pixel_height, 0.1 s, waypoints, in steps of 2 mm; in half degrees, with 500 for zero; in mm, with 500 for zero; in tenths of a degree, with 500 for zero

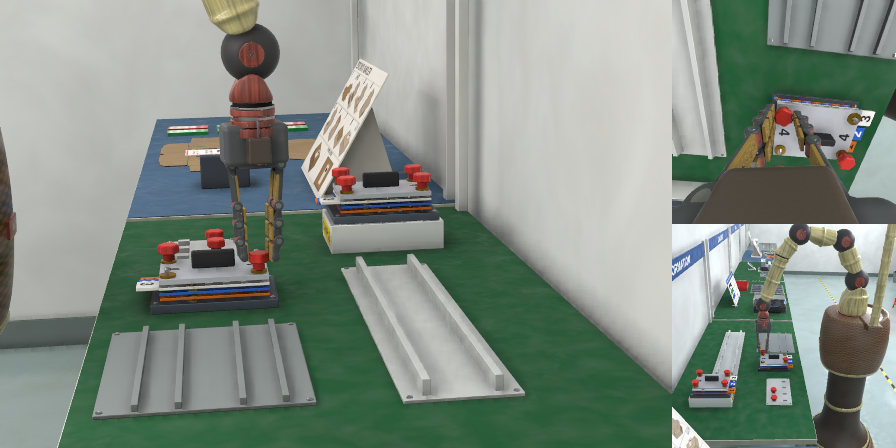R -122 388 1574, 0 100 1, -97 0 -26, 29. Base. Camera 1277, -1 22 97, 100 2 0

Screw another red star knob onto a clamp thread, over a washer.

R257244444501558500490 B500500500
